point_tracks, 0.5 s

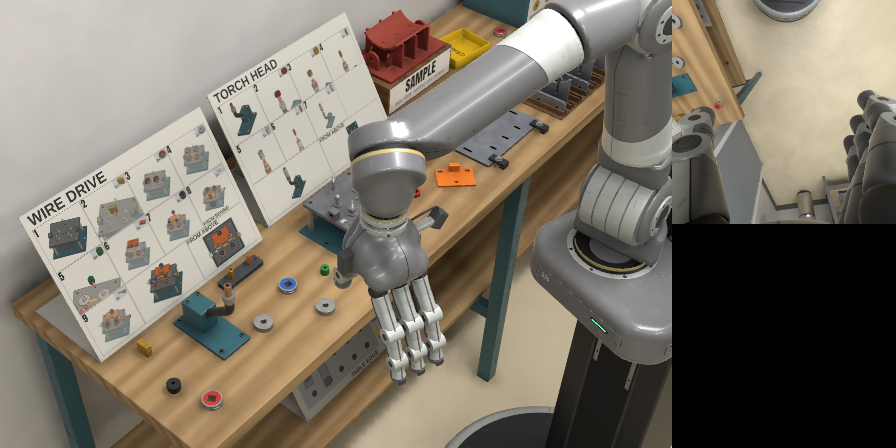R 59 127 1328, 0 74 68, 53 57 -62, 152, tips 0 -92 176, 30 90 178, 0 90 178, -30 90 178. Base. Camera 2221, 0 -74 -68
0: (381.2, 253.3, 1.247)
1: (344.3, 277.8, 1.381)
2: (414.9, 357.5, 1.274)
3: (0.000, -0.092, 0.176)
4: (0.030, 0.090, 0.178)
5: (0.000, 0.090, 0.178)
6: (-0.030, 0.090, 0.178)
base: (0.000, 0.000, 0.000)

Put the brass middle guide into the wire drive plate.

0: (381.9, 253.2, 1.247)
1: (344.9, 277.7, 1.381)
2: (415.5, 357.5, 1.274)
base: (0.088, 0.000, -0.002)
